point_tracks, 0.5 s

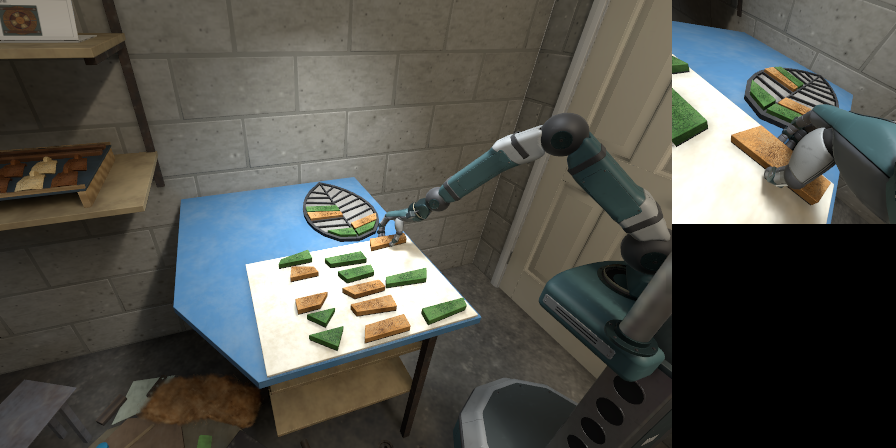R 178 52 1182, -31 88 36, -53 -47 70, 39, tips 15 19 124, 21 74 125, 4 71 125. Base. Camera 711, 2 -84 -54
0: (398.6, 207.2, 1.139)
1: (391.1, 242.2, 1.161)
2: (380.4, 233.8, 1.202)
3: (0.015, 0.019, 0.124)
4: (0.021, 0.074, 0.125)
5: (0.004, 0.071, 0.125)
base: (0.000, 0.000, 0.000)

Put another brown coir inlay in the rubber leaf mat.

0: (399.6, 202.1, 1.122)
1: (390.6, 236.6, 1.150)
2: (382.5, 230.3, 1.180)
3: (0.016, 0.028, 0.122)
4: (0.020, 0.065, 0.123)
5: (0.004, 0.069, 0.124)
